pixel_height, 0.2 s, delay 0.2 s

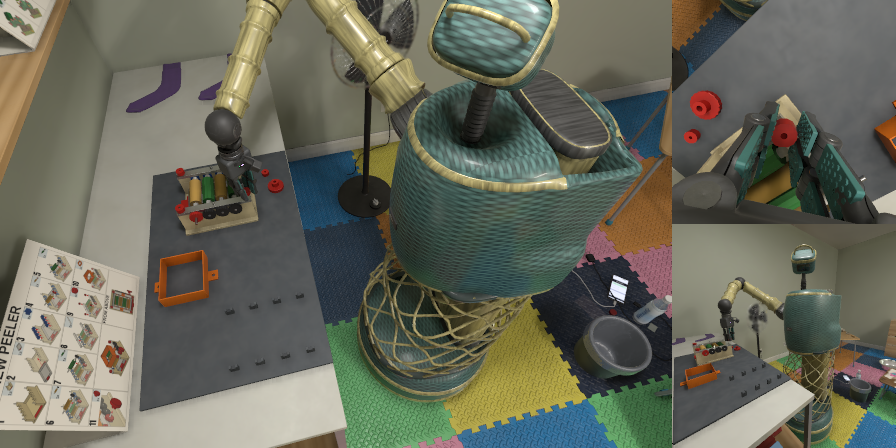R -300 855 758, 1 100 0, -66 1 -75, 22. Base. Camera 1012, -3 81 59, 100 4 0

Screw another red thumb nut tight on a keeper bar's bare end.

R242188153500500500491 B500500500
